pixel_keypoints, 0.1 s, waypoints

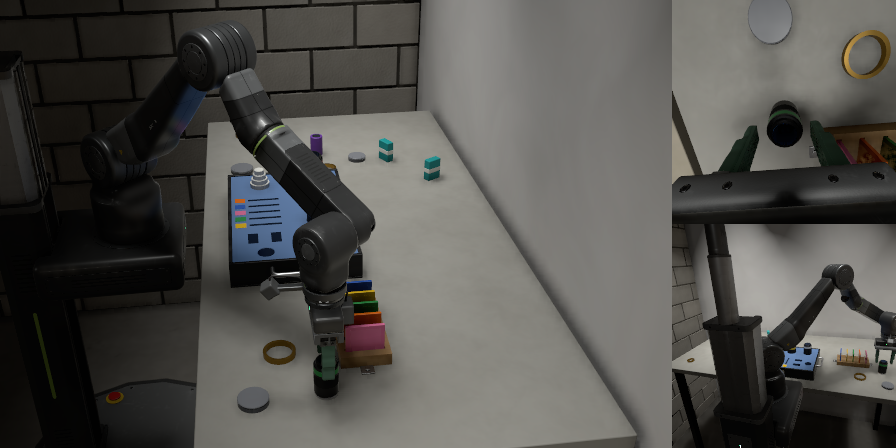R -17 224 1306, 1 87 49, -13 -48 87, 60. Base. Camera 903, -1 -87 -49

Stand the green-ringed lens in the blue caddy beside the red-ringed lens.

R488625508492736508486690507 B500500500
